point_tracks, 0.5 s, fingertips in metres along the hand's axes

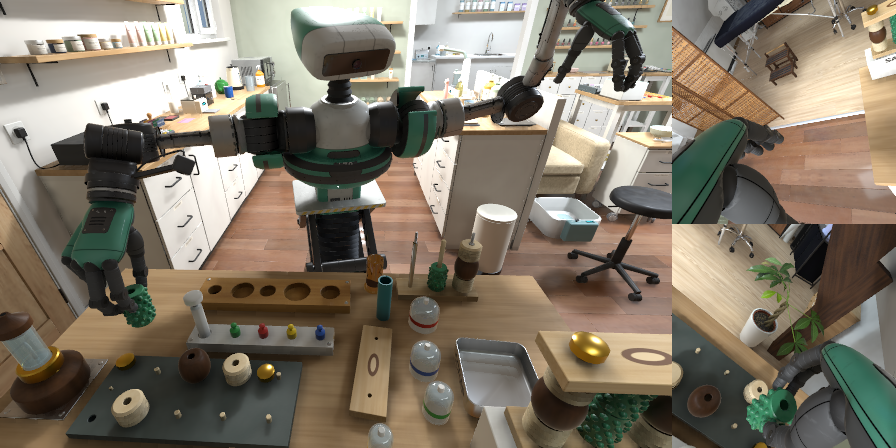R -304 104 489, 1 86 51, 2 51 -86, 32, tips 15 22 124, 24 69 126, 6 70 125, -10 43 56, -22 42 51. L 498 -282 645, 3 86 51, -45 -45 77, 96, tips 15 12 123, 21 -106 124, 4 -106 125, -13 -107 122, -28 -104 102. Base. Camera 530, -2 -86 -51
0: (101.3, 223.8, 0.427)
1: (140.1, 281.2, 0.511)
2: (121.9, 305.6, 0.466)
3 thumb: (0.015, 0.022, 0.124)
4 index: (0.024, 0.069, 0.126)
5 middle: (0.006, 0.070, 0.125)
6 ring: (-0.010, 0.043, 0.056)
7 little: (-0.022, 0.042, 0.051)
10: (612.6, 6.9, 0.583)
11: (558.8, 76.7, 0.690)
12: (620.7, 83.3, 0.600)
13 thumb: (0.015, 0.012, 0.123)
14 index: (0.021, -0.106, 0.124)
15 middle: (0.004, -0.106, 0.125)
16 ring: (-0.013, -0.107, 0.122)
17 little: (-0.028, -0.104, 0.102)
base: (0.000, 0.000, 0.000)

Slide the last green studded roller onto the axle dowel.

0: (199.8, 193.9, 0.464)
1: (219.4, 254.9, 0.541)
2: (214.3, 269.1, 0.508)
3 thumb: (0.017, 0.048, 0.117)
4 index: (0.023, 0.056, 0.122)
5 middle: (0.005, 0.057, 0.121)
6 ring: (-0.010, 0.043, 0.055)
7 little: (-0.022, 0.041, 0.051)
